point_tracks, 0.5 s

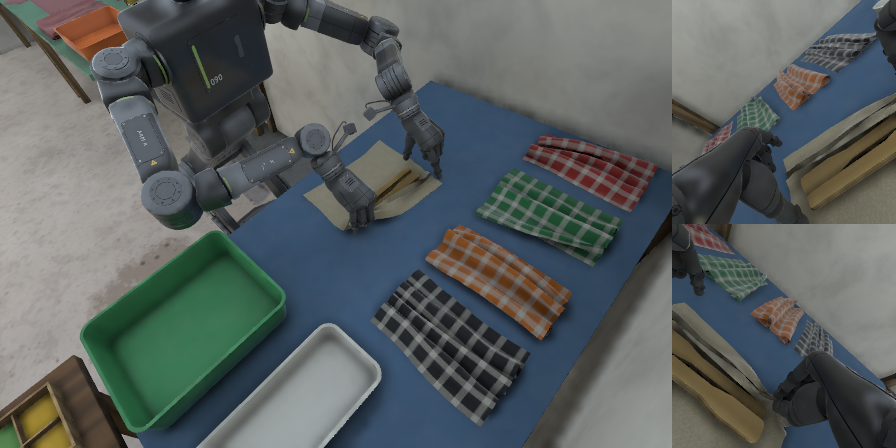R 68 -17 888, 18 64 74, 73 42 -54, 0, tips 15 36 125, 21 49 125, 4 47 124, -12 47 122, -28 49 109. L 226 -152 967, 17 66 74, -63 -50 59, 70, tips 14 11 123, 17 -105 124, 5 -43 77, -10 -40 68, -21 -39 63. Base. Camera 740, -12 -61 -79
0: (356.6, 179.2, 0.799)
1: (360.0, 214.1, 0.893)
2: (366.4, 217.6, 0.883)
3: (0.015, 0.036, 0.125)
4: (0.021, 0.049, 0.125)
5: (0.004, 0.047, 0.124)
6: (-0.012, 0.047, 0.122)
7: (-0.028, 0.049, 0.109)
10: (421.7, 125.6, 0.879)
11: (408.6, 157.7, 0.994)
12: (435.0, 171.9, 0.941)
13: (0.014, 0.011, 0.123)
14: (0.017, -0.105, 0.124)
15: (0.005, -0.043, 0.077)
16: (-0.010, -0.040, 0.068)
17: (-0.021, -0.039, 0.063)
base: (0.000, 0.000, 0.000)

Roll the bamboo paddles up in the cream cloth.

3: (0.018, 0.061, 0.115)
4: (0.019, 0.036, 0.119)
5: (0.005, 0.044, 0.122)
10: (421.6, 125.9, 0.879)
11: (410.9, 159.3, 0.989)
12: (432.4, 170.8, 0.946)
13: (0.015, -0.002, 0.125)
14: (0.015, -0.090, 0.125)
15: (0.007, -0.044, 0.074)
16: (-0.010, -0.040, 0.067)
17: (-0.021, -0.039, 0.060)
